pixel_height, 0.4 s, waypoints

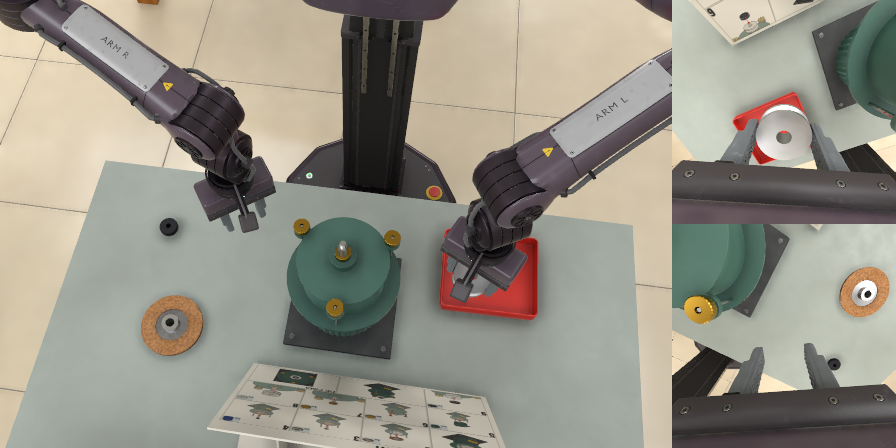R -167 950 463, 0 100 0, -89 0 -45, 46. L 197 955 357, 0 100 0, -81 0 59, 57. Base. Camera 1178, -2 90 43, 100 2 0

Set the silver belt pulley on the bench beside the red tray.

R286217286500535500500 L513295163501523500488 B500500500
